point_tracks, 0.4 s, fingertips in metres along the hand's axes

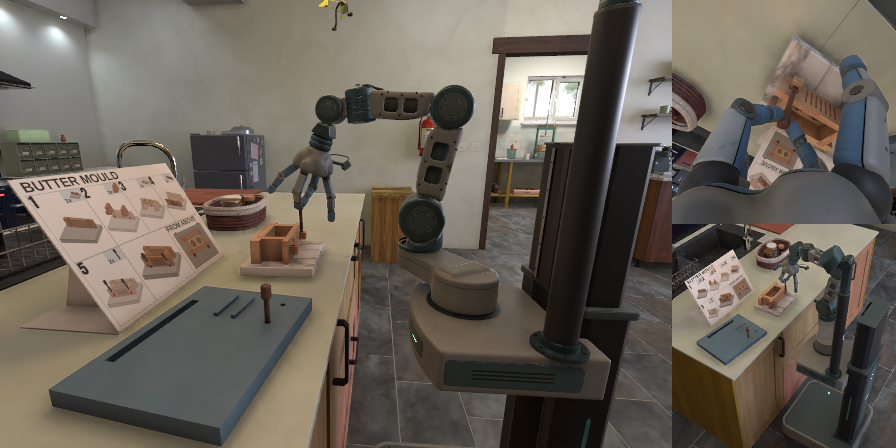R -98 -59 954, -34 88 33, -33 21 -92, 11, tips 0 -15 156, 97 0 156, 0 15 156, -98 0 156. Base. Camera 323, 0 -97 -24
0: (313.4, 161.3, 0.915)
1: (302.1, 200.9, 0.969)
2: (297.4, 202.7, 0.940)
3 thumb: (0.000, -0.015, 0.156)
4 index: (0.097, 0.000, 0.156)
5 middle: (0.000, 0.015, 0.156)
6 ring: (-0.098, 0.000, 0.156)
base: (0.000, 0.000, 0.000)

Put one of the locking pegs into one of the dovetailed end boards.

0: (313.6, 172.6, 0.923)
1: (301.6, 211.7, 0.971)
2: (298.6, 213.0, 0.953)
3 thumb: (0.000, 0.002, 0.146)
4 index: (0.098, 0.000, 0.155)
5 middle: (0.000, -0.012, 0.139)
6 ring: (-0.098, 0.000, 0.155)
